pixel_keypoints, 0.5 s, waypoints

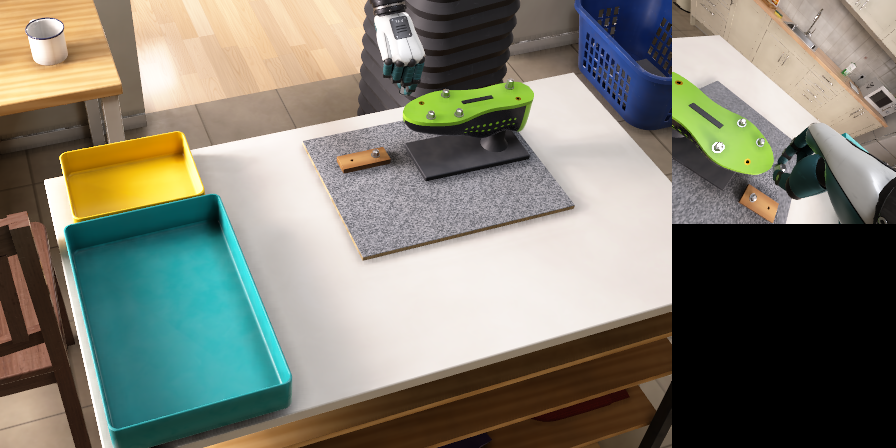R 127 -257 1740, -4 70 71, 38 67 -64, 0, tips 15 37 124, 16 59 125, 7 45 63, -10 43 56, -22 42 51. Base. Camera 2097, 4 -70 -71

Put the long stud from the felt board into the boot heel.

R659201513644279511653285514t502511496i500491497m500500500r500500500l500500500
